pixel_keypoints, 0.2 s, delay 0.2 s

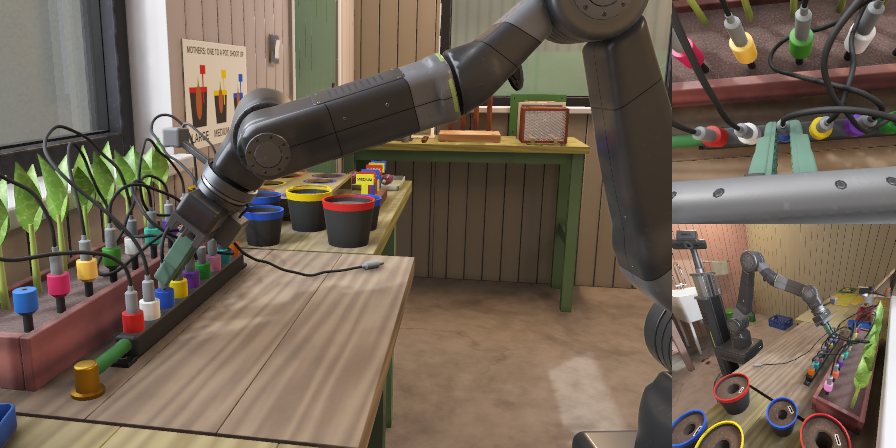R -208 59 826, -57 77 29, 19 -22 96, 11. Base. Camera 314, 0 -98 -22

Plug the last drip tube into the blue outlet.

R384479505332594511338586499 B500500500
